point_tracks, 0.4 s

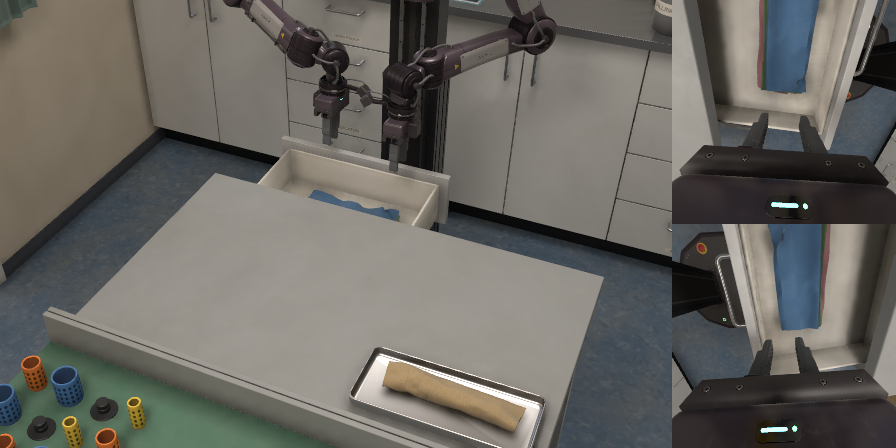R -14 -221 2198, -5 85 52, -42 45 -79, 32. L 148 -151 2087, -3 84 55, 42 -49 77, 44. Base. Camera 2069, -1 -78 -62
0: (331.5, 91.1, 2.135)
1: (333.7, 131.7, 2.218)
2: (325.1, 139.4, 2.177)
10: (400.5, 114.6, 2.021)
11: (401.8, 154.3, 2.111)
12: (392.0, 165.8, 2.062)
base: (0.000, 0.000, 0.000)

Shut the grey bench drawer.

0: (335.7, 88.6, 2.147)
1: (337.1, 129.9, 2.227)
2: (328.6, 136.9, 2.185)
10: (404.5, 114.3, 2.015)
11: (405.6, 154.2, 2.106)
12: (395.5, 166.0, 2.054)
